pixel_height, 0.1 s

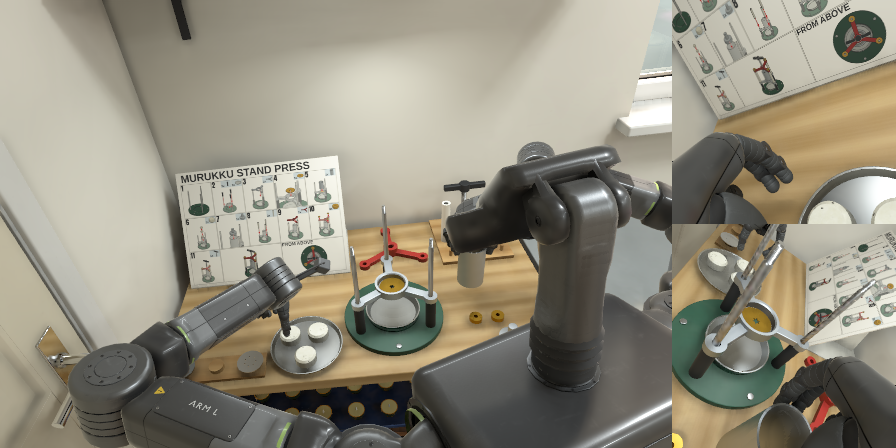R 222 642 773, 0 100 -1, -97 1 23, 50, tips 15 14 124, 24 78 125, 6 80 125, -11 43 56, -22 42 51. L -207 727 691, 0 100 0, 52 0 -86, 57, tips 15 -11 125, 23 -83 126, 6 -83 125, -10 -40 66, -21 -39 59. Base. Camera 794, -6 58 82, 99 11 0

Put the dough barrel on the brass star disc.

R451239183500500500485t501518497i499490498m500493499r500499500l500500500 L277319067500500500501t500500500i500500500r500500500l500500500 B500500500
